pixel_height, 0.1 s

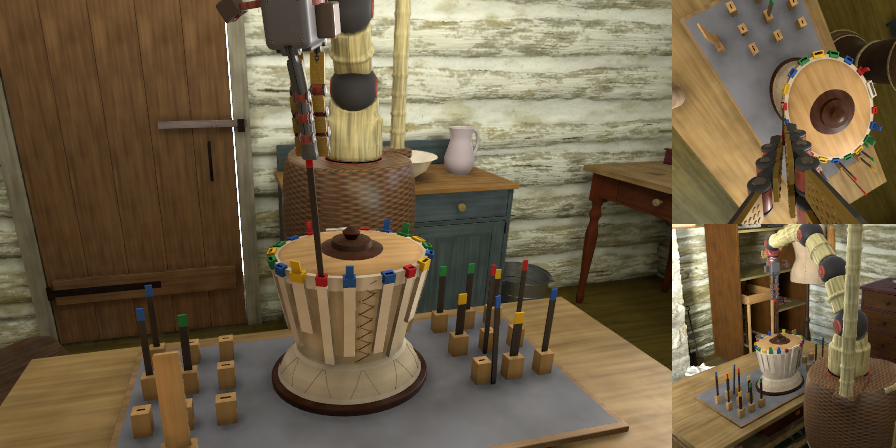R -33 90 594, 8 98 17, 22 -18 96, 2. Base. Camera 551, 0 32 95, 100 0 0

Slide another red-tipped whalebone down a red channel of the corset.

R310147457500500500498 B500500500
